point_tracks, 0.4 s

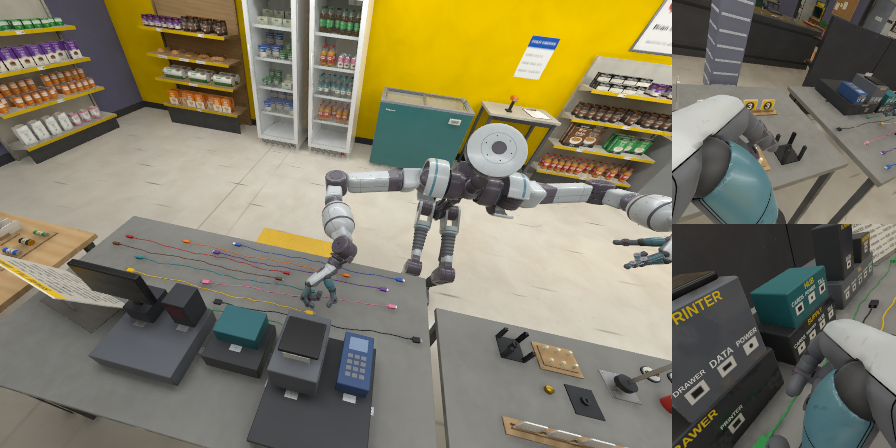R -64 324 1004, 5 100 -5, -98 4 -17, 28, tips 24 22 138, 25 86 135, 8 54 93. L 1136 118 1016, -73 20 65, 44 -58 68, 85, tips 21 14 152, 22 -129 153, 8 -54 93. Base. Camera 1013, 9 -74 -67
0: (317.1, 275.2, 1.010)
1: (324.6, 305.7, 1.008)
2: (312.4, 306.9, 0.999)
3: (0.024, 0.022, 0.138)
4: (0.025, 0.086, 0.135)
5: (0.008, 0.054, 0.093)
10: (671.2, 248.8, 0.938)
11: (619.0, 244.3, 1.052)
12: (627.5, 262.0, 0.980)
13: (0.021, 0.014, 0.152)
14: (0.022, -0.129, 0.153)
15: (0.008, -0.054, 0.093)
base: (0.000, 0.000, 0.000)

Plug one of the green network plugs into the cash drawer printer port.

0: (316.7, 280.8, 1.021)
1: (322.8, 311.1, 1.018)
2: (313.4, 312.0, 1.011)
3: (0.024, 0.029, 0.135)
4: (0.027, 0.078, 0.133)
5: (0.008, 0.054, 0.091)
10: (671.3, 248.8, 0.938)
11: (619.0, 244.3, 1.052)
12: (627.5, 262.0, 0.981)
13: (0.021, 0.013, 0.152)
14: (0.022, -0.130, 0.153)
15: (0.008, -0.055, 0.093)
